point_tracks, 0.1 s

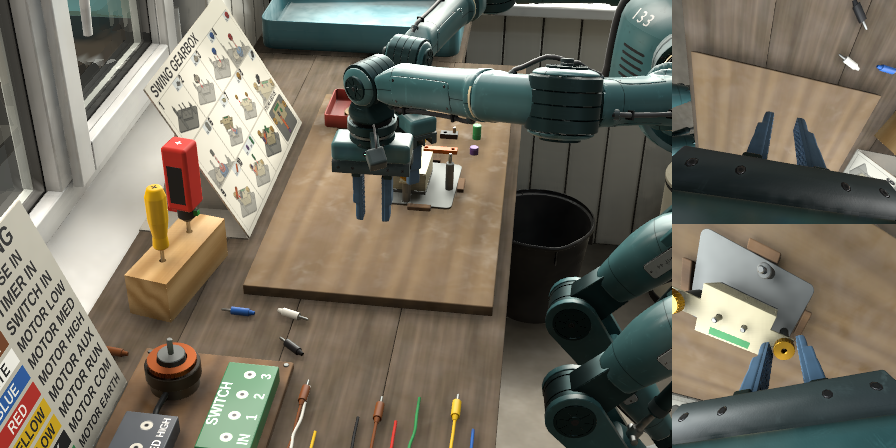R 119 -89 1805, 2 85 53, 43 47 -77, 31. L 55 -20 1581, 3 85 53, -98 -7 18, 27. Base. Camera 973, -2 -84 -54
0: (406.9, 105.6, 1.741)
1: (398.5, 163.7, 1.825)
2: (413.4, 176.9, 1.785)
10: (371.3, 137.1, 1.517)
11: (356.8, 208.5, 1.585)
12: (388.2, 210.8, 1.577)
base: (0.000, 0.000, 0.000)

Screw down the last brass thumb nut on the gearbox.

0: (406.3, 105.4, 1.742)
1: (401.1, 167.9, 1.812)
2: (409.7, 172.1, 1.799)
10: (371.2, 137.2, 1.518)
11: (356.8, 208.6, 1.586)
12: (388.2, 210.8, 1.577)
